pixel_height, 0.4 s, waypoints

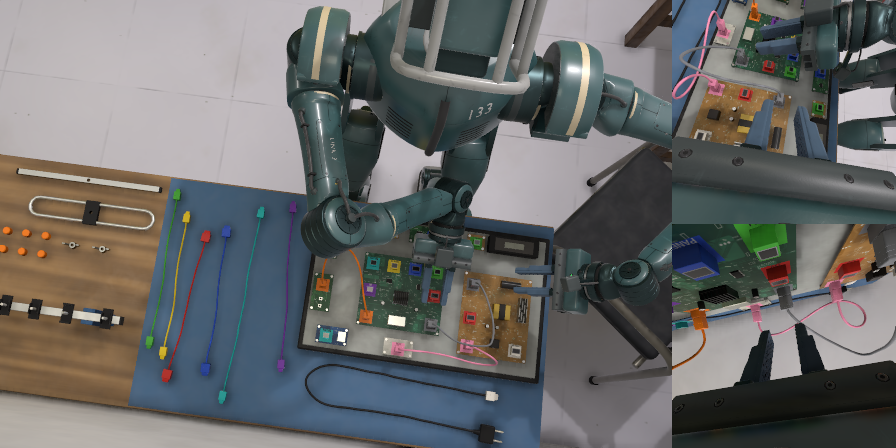R 204 1327 134, -12 46 -88, 99 -1 -14, 27. L 362 1262 159, -72 69 10, 14 1 99, 26. Base. Camera 1420, 1 98 21, 100 -1 0

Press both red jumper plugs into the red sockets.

R405311105502500500500 L521280158
